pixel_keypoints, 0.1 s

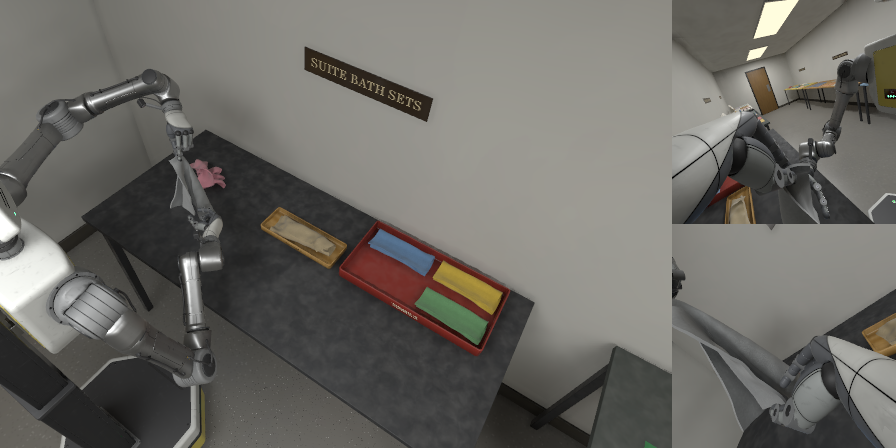R -507 -36 1593, -79 -37 48, 60 -59 54, 14, tips 15 29 134, 16 72 135, 7 47 80, -11 43 71. L -522 -225 1463, -7 92 38, -68 -32 66, 0, tips 17 -41 135, 18 -57 136, 7 -48 68, -11 -46 60. Base. Camera 1433, 6 -64 -77

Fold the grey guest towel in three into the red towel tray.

R379500504353487502362475506t500500500i499500500m500500500r500500501 L341343500t503476490i505525489m500500501r500500500 B500500500
